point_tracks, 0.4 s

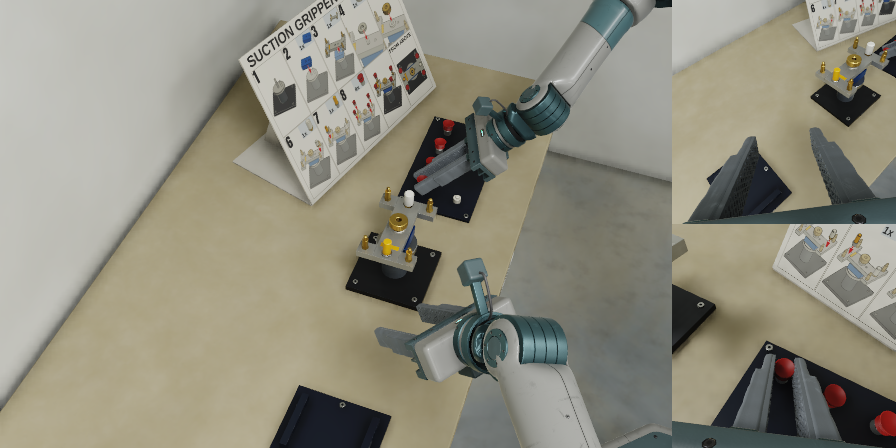R 158 -77 1642, -73 45 52, 2 -75 66, 20. L 91 133 1182, -42 0 91, 83 -42 38, 58. Base. Camera 2062, 1 -67 -75
0: (475.0, 148.4, 1.580)
1: (422.3, 188.4, 1.629)
2: (421.3, 172.9, 1.655)
10: (453.5, 334.3, 1.073)
11: (427.8, 310.8, 1.197)
12: (380.6, 337.9, 1.168)
base: (0.000, 0.000, 0.000)

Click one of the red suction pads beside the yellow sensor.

0: (477.9, 121.7, 1.521)
1: (423.1, 160.9, 1.576)
2: (422.3, 152.9, 1.589)
10: (453.6, 334.2, 1.073)
11: (427.9, 310.7, 1.197)
12: (380.7, 337.8, 1.168)
